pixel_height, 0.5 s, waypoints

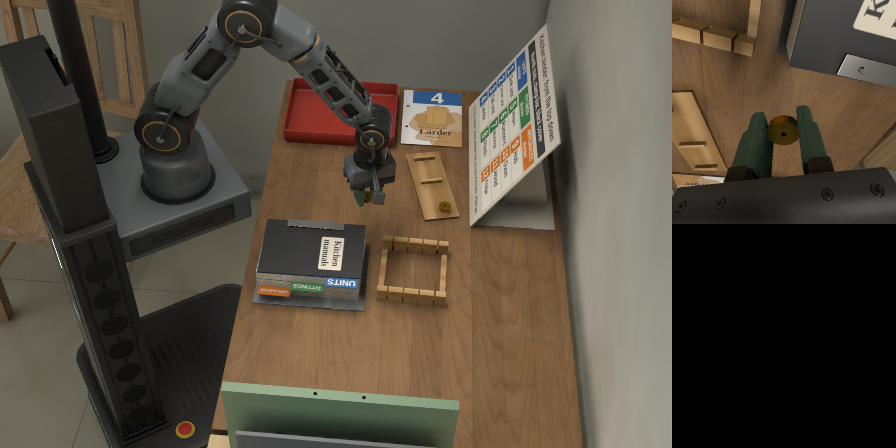R 68 1336 1352, -4 100 1, -95 -4 -31, 25. Base. Camera 1464, 0 73 69, 100 0 0

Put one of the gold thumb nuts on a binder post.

R337206133501435496475 B500500500
